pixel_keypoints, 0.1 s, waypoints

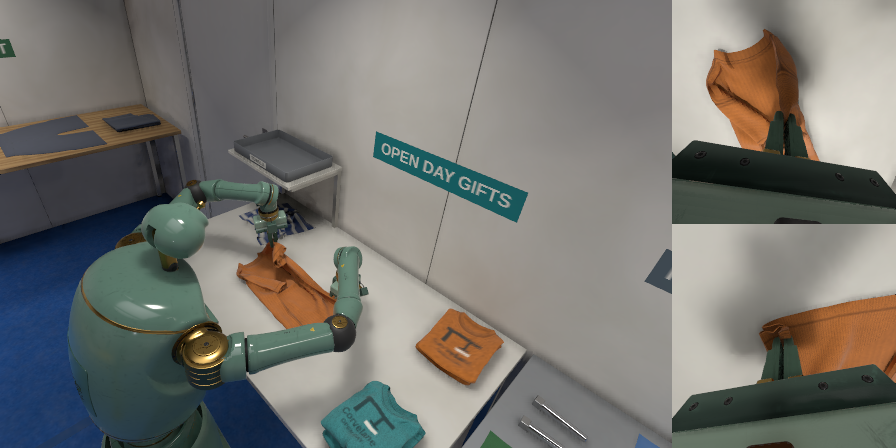R 27 282 1330, -5 83 56, -62 41 -67, 3. L -228 70 1413, 3 81 58, 95 -21 24, 4. Base. Camera 997, 5 -82 -56

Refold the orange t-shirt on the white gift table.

R510582502509619500506622505 L433487500442526501433529500 B500500500
